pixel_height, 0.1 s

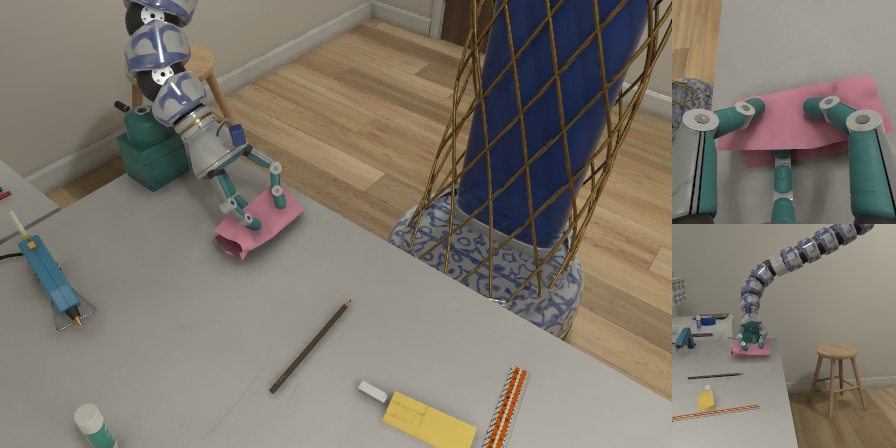R -111 587 635, 57 72 -40, -81 43 -40, 43, tips 0 -30 147, 26 15 147, -26 13 146. Camera 618, 0 69 72, 100 -1 0

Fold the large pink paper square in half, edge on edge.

R262213024500500504492t500502499i498499499m499502500
